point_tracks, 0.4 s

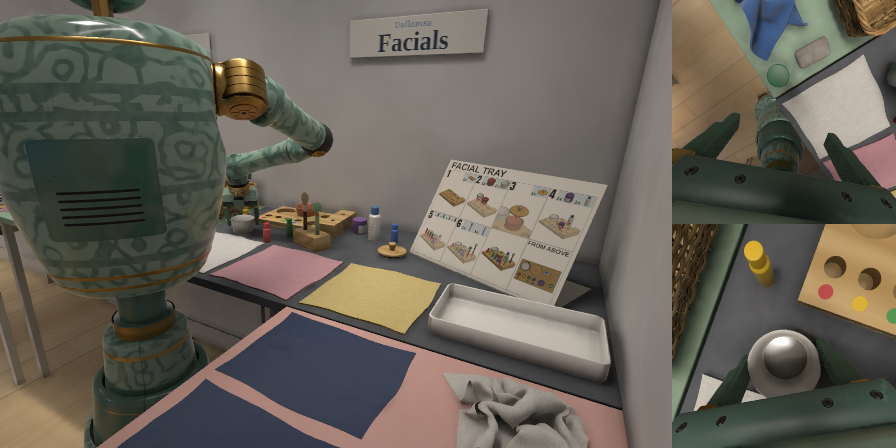R -316 -10 1359, -3 81 58, 99 -3 10, 81. L -569 -131 1099, -1 95 31, 96 -8 26, 110. Base. Camera 448, 1 -95 -31
0: (238.3, 189.8, 1.289)
1: (227.0, 220.6, 1.354)
2: (257.3, 219.6, 1.364)
10: (121.6, 130.8, 1.062)
11: (154.0, 174.3, 1.116)
12: (102.2, 176.4, 1.082)
base: (0.000, 0.000, 0.000)

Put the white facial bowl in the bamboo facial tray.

0: (238.2, 189.3, 1.288)
1: (228.0, 220.1, 1.354)
2: (256.1, 219.2, 1.363)
10: (121.6, 130.8, 1.062)
11: (153.9, 174.3, 1.116)
12: (102.1, 176.4, 1.082)
